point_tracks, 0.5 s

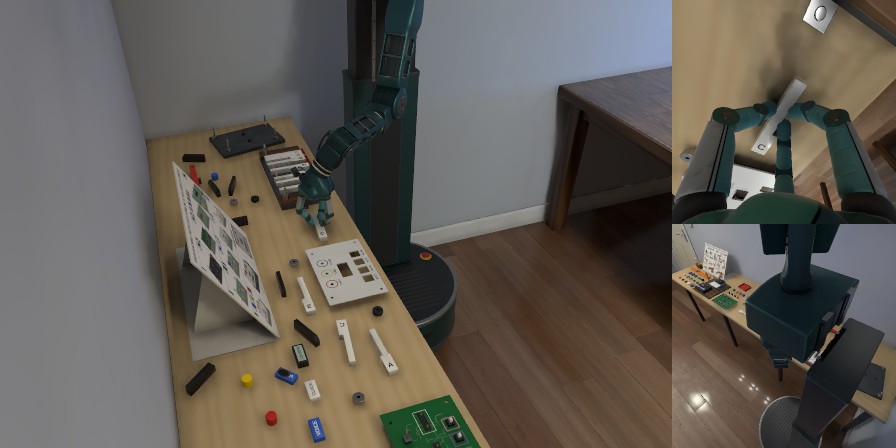R -50 -11 1635, 3 82 58, 97 -15 17, 14, tips 0 -19 152, 12 7 151, -12 7 150. Base. Camera 954, -3 -82 -58
0: (315.3, 182.5, 1.566)
1: (311.3, 219.9, 1.632)
2: (323.3, 218.1, 1.638)
3: (0.000, -0.019, 0.152)
4: (0.012, 0.007, 0.151)
5: (-0.012, 0.007, 0.150)
base: (0.000, 0.000, 0.000)

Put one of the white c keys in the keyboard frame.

0: (311.1, 161.3, 1.542)
1: (309.7, 199.3, 1.612)
2: (316.8, 199.5, 1.611)
3: (0.000, -0.008, 0.147)
4: (0.002, 0.001, 0.145)
5: (-0.003, 0.002, 0.145)
